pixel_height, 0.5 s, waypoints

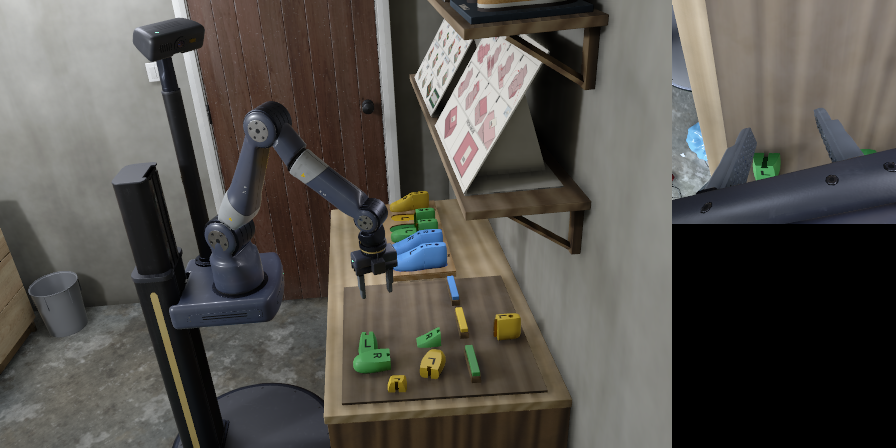R 13 900 1364, -1 100 4, 96 0 27, 62. Base. Camera 1005, -5 45 89, 99 10 0

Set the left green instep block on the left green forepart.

R367322070496534500500 B500500500
